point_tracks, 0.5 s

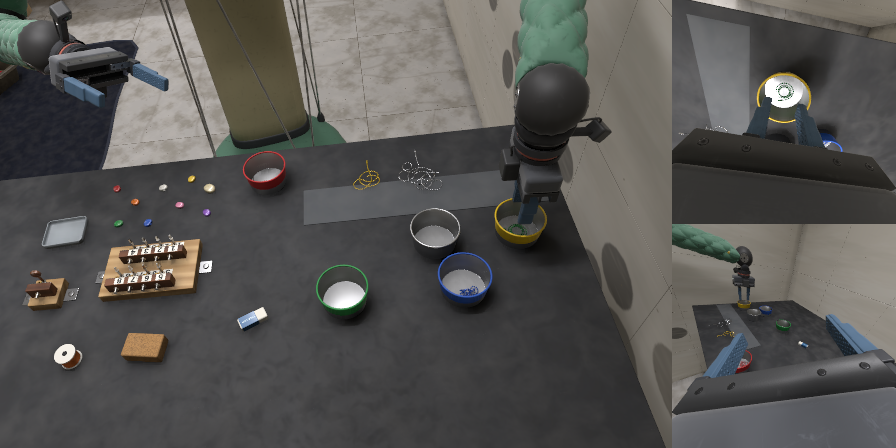R -319 -208 823, 82 44 -36, -53 39 -75, 110. L 291 -28 823, 11 61 78, -3 79 -61, 34. Camera 1512, -11 -61 -78
0: (79.8, 63.9, 0.866)
1: (162.6, 81.4, 0.871)
2: (93.2, 98.0, 0.774)
10: (536.4, 149.6, 0.729)
11: (525.3, 218.6, 0.807)
12: (518.7, 191.9, 0.840)

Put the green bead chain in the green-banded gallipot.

0: (79.7, 63.7, 0.866)
1: (162.4, 81.2, 0.871)
2: (92.9, 97.6, 0.774)
10: (535.4, 152.7, 0.735)
11: (524.7, 221.3, 0.812)
12: (518.2, 194.7, 0.845)
